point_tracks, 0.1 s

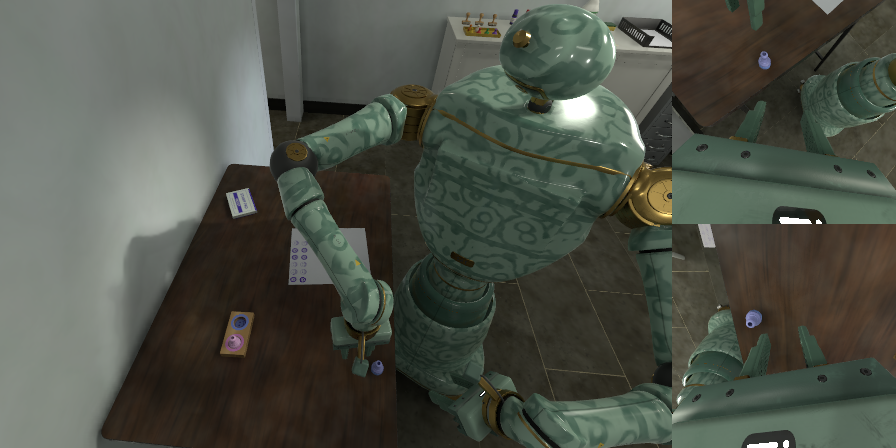R 44 273 748, -4 68 73, -99 7 -12, 40. L 215 319 676, -37 15 91, 82 -40 40, 50. Base. Camera 816, 3 -68 -73
0: (360.5, 324.1, 0.660)
1: (368.9, 348.4, 0.752)
2: (341.4, 351.8, 0.745)
10: (495.0, 407.9, 0.567)
11: (458.2, 376.8, 0.691)
12: (433.1, 398.2, 0.662)
base: (0.000, 0.000, 0.000)

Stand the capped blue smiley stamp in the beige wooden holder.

0: (382.3, 328.9, 0.661)
1: (387.6, 350.5, 0.755)
2: (361.6, 358.4, 0.742)
10: (495.8, 408.8, 0.566)
11: (459.0, 377.4, 0.690)
12: (433.8, 398.8, 0.662)
